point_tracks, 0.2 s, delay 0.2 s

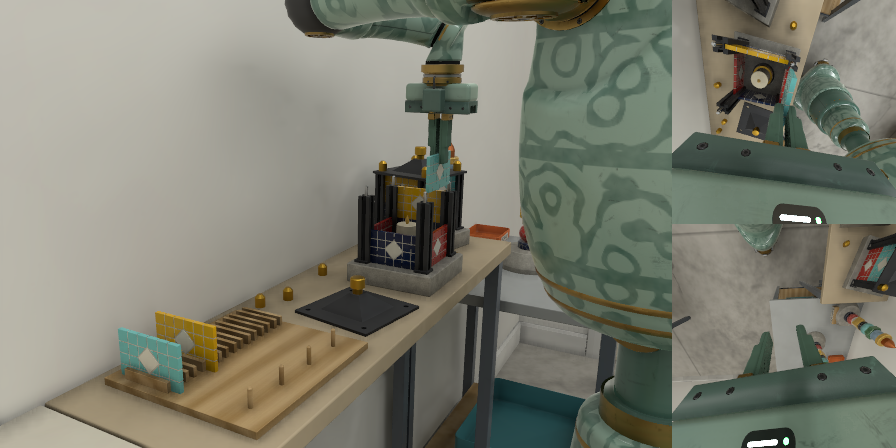R 500 -287 1149, -1 97 26, -94 -9 32, 34. L 175 -116 1068, 0 97 25, 86 12 -49, 5. Base. Camera 379, 0 -97 -25
0: (616.1, -3.3, 1.118)
1: (624.1, 66.3, 1.140)
2: (592.0, 65.9, 1.158)
10: (440.9, 82.8, 1.038)
11: (445.1, 155.6, 1.062)
12: (431.3, 154.6, 1.074)
base: (0.000, 0.000, 0.000)

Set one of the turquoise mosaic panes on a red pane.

10: (440.5, 89.2, 1.040)
11: (443.3, 161.5, 1.066)
12: (432.3, 160.6, 1.075)
base: (0.000, 0.000, -0.001)
